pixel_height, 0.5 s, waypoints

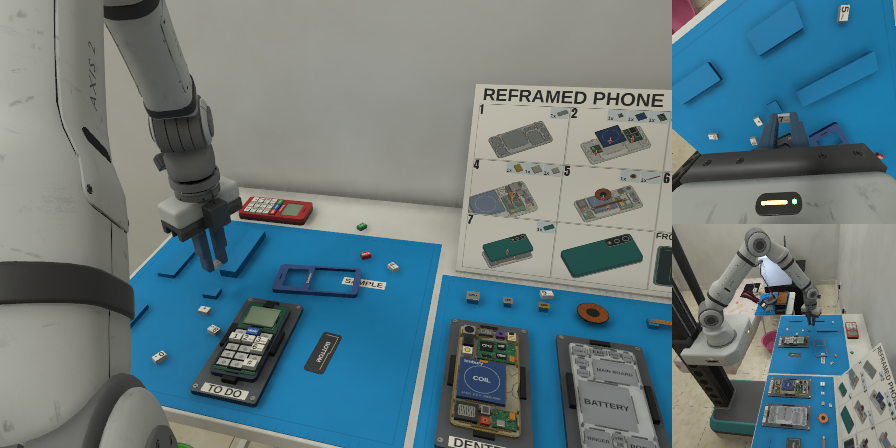R -216 456 626, 0 100 1, 64 -1 77, 16. Camera 518, -3 54 84, 100 6 0

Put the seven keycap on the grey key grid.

R218302061499604501496
